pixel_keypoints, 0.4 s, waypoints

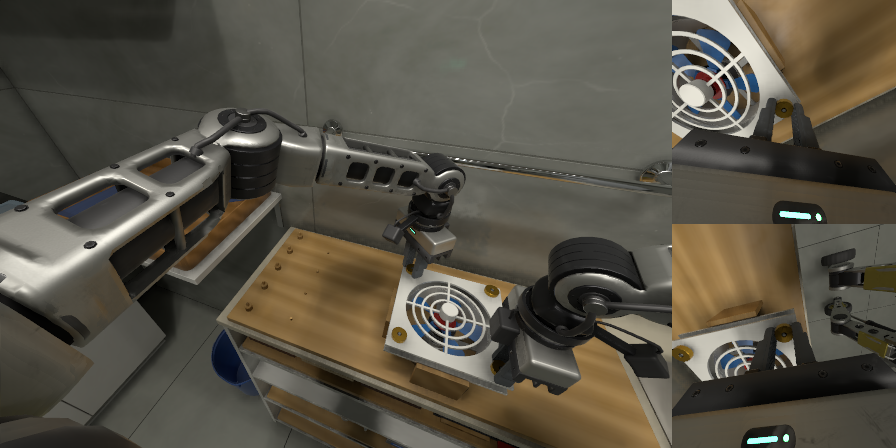R 249 213 381, 0 78 63, -36 59 -73, 23. L 160 89 533, 0 77 63, -37 -59 72, 23. Base. Camera 1326, 0 -77 -63

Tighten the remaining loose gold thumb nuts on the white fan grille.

R704648504674705474653716537 L588495499578554493572570506
